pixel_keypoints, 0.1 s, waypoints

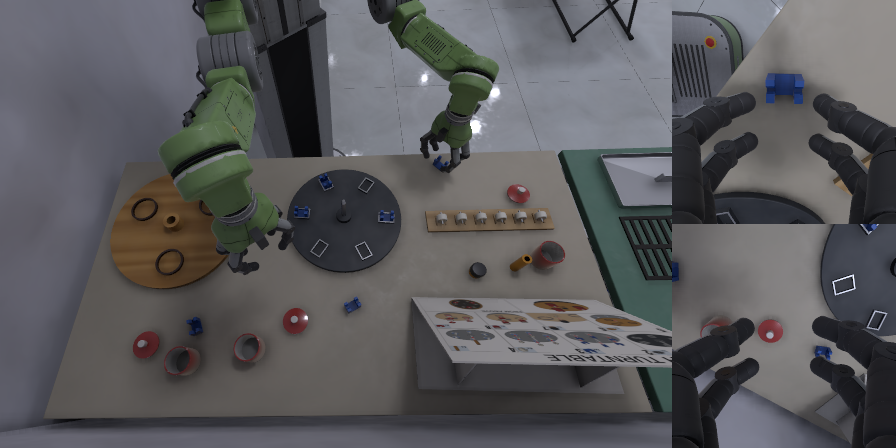R -131 42 576, 3 43 90, 77 -58 25, 44, tips 18 -30 147, 18 30 146, -18 30 146, -18 -30 146. L 280 -179 870, 3 43 90, 65 67 -35, 43, tips 18 30 147, 18 -30 146, -18 -30 147, -18 30 147. Base. Camera 774, -3 -43 -90

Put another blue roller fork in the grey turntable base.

R407488500410551499441517501t500499501i500500500m500500500r500500500 L613366534610422528591398531t500500500i500499500m500499499r500500500 B500500500
